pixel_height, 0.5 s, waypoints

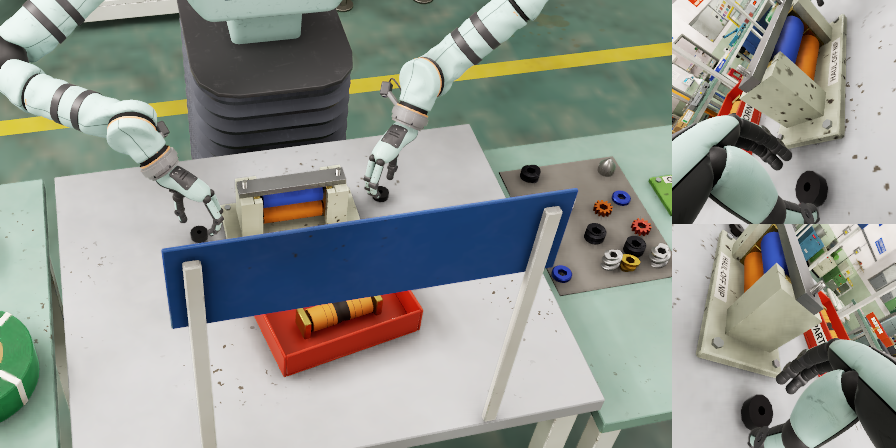R -177 1224 1113, 4 99 -12, 92 -8 -39, 46, tips 13 10 104, 18 69 105, 3 69 105. L 140 1224 1223, -1 99 -12, 57 10 82, 45, tips 13 -11 104, 17 -68 105, 3 -69 105. Base. Camera 1263, 4 74 67, 100 -5 0

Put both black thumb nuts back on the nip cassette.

R198231017513500505501t500500500i500500500m500500500 L379191018514500499501t500500500i500500500m500500500 B500500500
